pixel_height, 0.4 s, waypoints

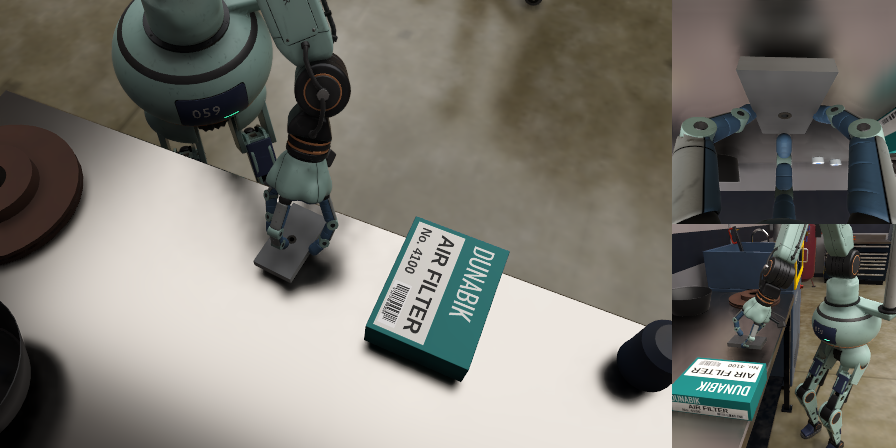R -76 766 442, -23 86 -46, 57 -26 -78, 48, tips 0 -42 147, 36 24 147, -9 6 138. Camera 811, 0 85 52, 100 0 0

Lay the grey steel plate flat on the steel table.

R285244032500499500485t500525493i477471488m499501500
